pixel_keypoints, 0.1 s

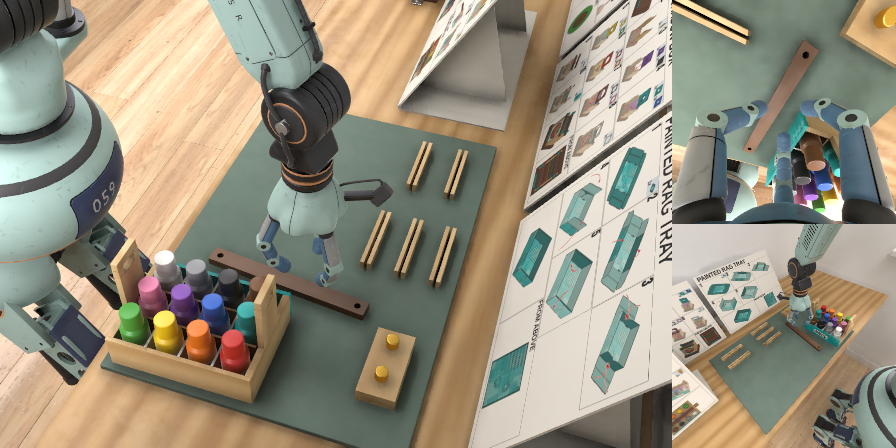R -36 49 982, -2 70 72, -42 65 -64, 44, tips 0 -30 147, 26 15 147, -26 15 147. Base. Camera 821, 2 -70 -72

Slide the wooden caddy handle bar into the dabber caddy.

R470476520481547517461597518t500500500i500500500m500500500 B500500500
